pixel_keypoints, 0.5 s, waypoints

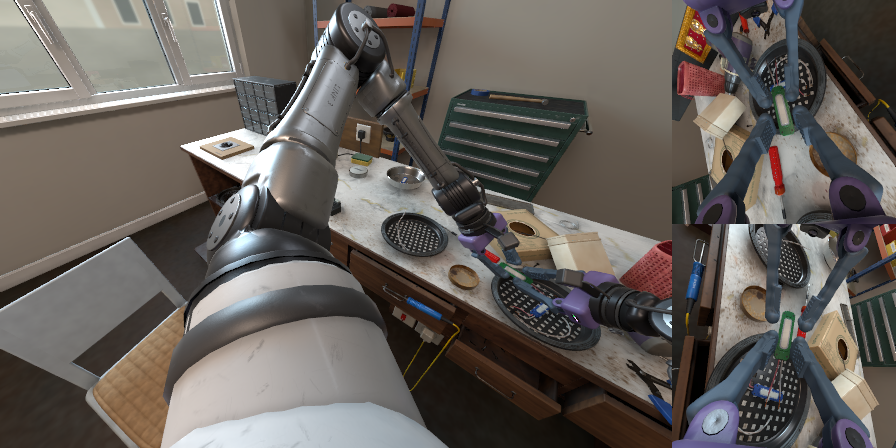R 406 117 475, -20 -7 98, 72 -69 9, 16. L 378 91 498, 65 73 21, -73 68 -8, 24. Camera 495, 0 -77 -64

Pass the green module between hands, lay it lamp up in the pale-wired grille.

R766616500685586501692576498 L636496507655569503673541505
